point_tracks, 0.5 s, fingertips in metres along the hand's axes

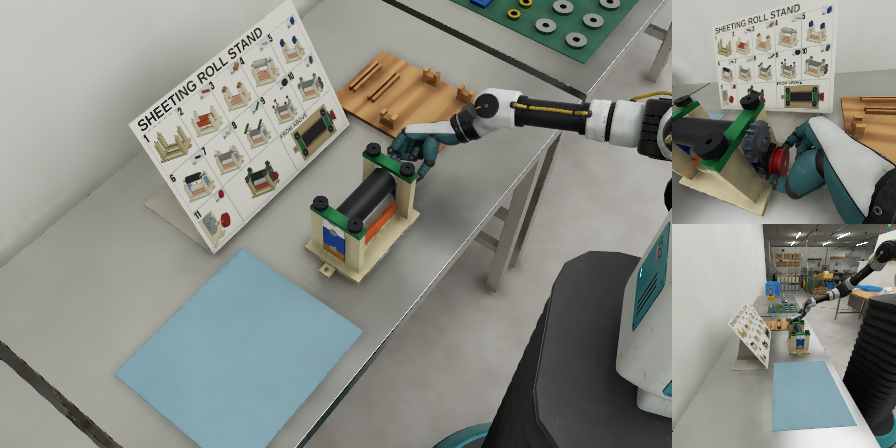R 126 -97 1502, -46 86 23, -78 -51 36, 22, tips 14 20 124, 15 71 125, 6 45 63, -10 43 56, -22 42 51. Base. Camera 1233, 0 -57 -82
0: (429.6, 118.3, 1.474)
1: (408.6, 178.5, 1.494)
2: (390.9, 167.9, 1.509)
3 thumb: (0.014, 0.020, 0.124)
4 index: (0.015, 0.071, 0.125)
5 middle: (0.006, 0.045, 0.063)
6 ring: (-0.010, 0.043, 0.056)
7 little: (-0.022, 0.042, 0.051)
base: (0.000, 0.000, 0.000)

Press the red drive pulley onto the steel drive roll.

0: (427.2, 120.8, 1.469)
1: (402.8, 179.2, 1.492)
2: (391.7, 172.4, 1.502)
3 thumb: (0.016, 0.037, 0.121)
4 index: (0.017, 0.056, 0.122)
6 ring: (-0.010, 0.043, 0.055)
7 little: (-0.021, 0.042, 0.051)
base: (0.000, 0.000, -0.001)
